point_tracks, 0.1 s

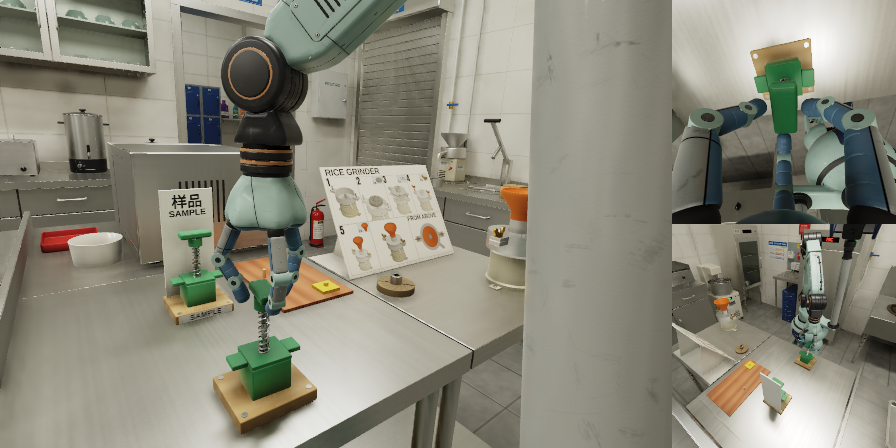R -87 87 456, -5 97 24, 100 6 -6, 42, tips 0 -29 147, 25 15 146, -25 14 146. Base. Camera 356, 4 -97 -24
0: (265.7, 197.8, 0.427)
1: (241.1, 290.6, 0.458)
2: (290.0, 294.5, 0.454)
3: (0.000, -0.029, 0.147)
4: (0.025, 0.015, 0.146)
5: (-0.025, 0.014, 0.146)
base: (0.000, 0.000, 0.000)

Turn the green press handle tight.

0: (265.7, 191.9, 0.425)
1: (240.4, 286.1, 0.454)
2: (290.5, 288.6, 0.454)
3: (0.000, -0.030, 0.146)
4: (0.025, 0.014, 0.147)
5: (-0.025, 0.014, 0.147)
